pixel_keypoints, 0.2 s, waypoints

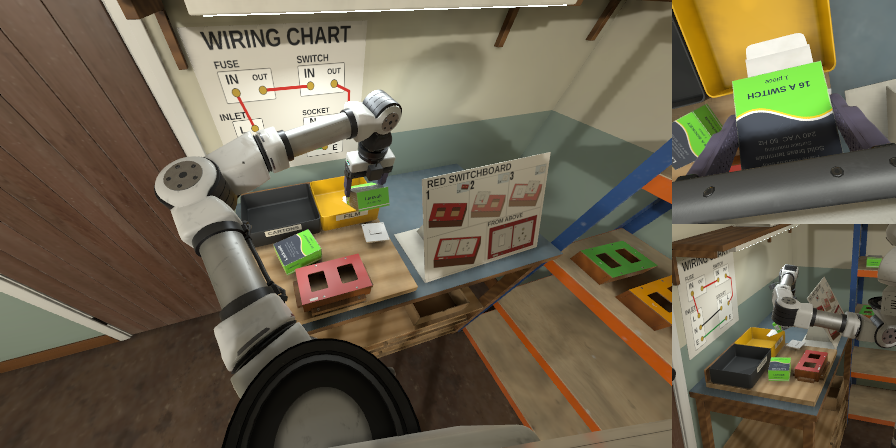R 78 -99 633, -5 55 84, 96 -21 19, 87. Base. Camera 599, 0 -67 -74

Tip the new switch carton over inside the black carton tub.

R531390523510449510542440507 B500500500
